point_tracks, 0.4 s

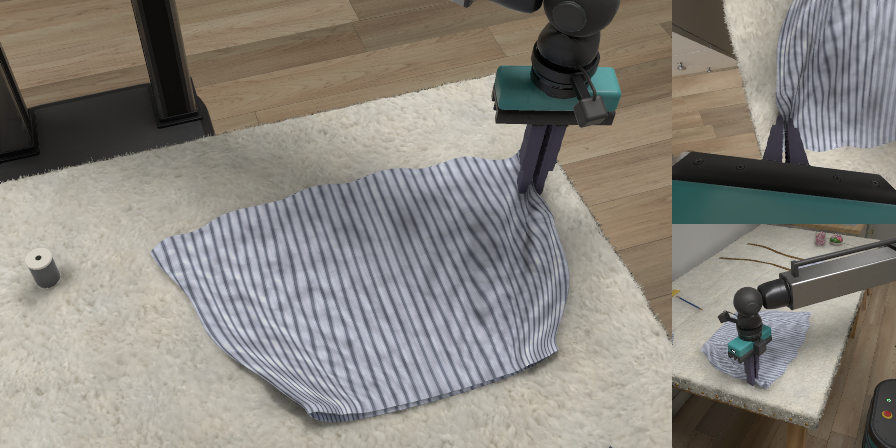R 240 -52 1055, -1 64 77, -100 -2 0, 5. Camera 800, -2 -63 -77
0: (549.8, 108.7, 0.962)
1: (540.0, 180.9, 1.055)
2: (519.5, 180.6, 1.055)

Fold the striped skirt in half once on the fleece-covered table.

0: (544.5, 110.4, 0.964)
1: (535.0, 182.3, 1.056)
2: (513.4, 181.8, 1.056)
